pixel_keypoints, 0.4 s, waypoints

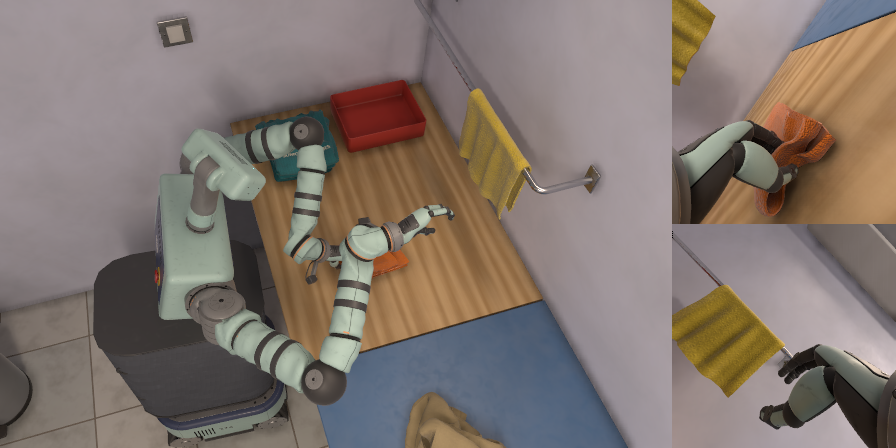R 232 -3 1338, 73 11 67, 57 -64 -52, 42, tips 13 12 105, 18 67 105, 4 67 105. L 21 119 1682, 9 46 89, -95 30 -6, 10, tips 14 -34 102, 18 -56 104, 4 -57 105. Base. Camera 2265, 0 -57 -82

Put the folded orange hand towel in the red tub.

R567487500593508499610485501t500499499i500500500m500500500 L504531495503560495510556495t501484493i499514495m500509497 B500500500
